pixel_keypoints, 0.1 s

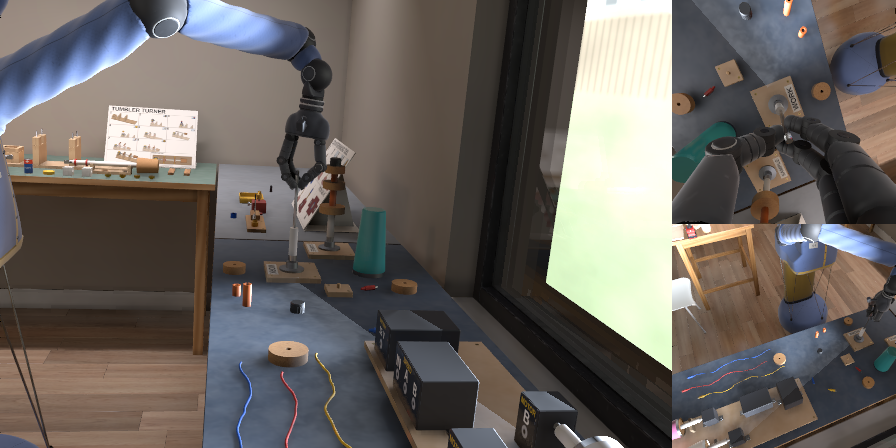R -93 -107 1725, -17 97 19, -95 -21 23, 0, tips 0 -9 175, 15 9 178, -15 0 174. Base. Camera 529, 7 -97 -22

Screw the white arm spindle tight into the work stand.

R471364496466436497461433501t500525486i500475487m500488493 B500500500
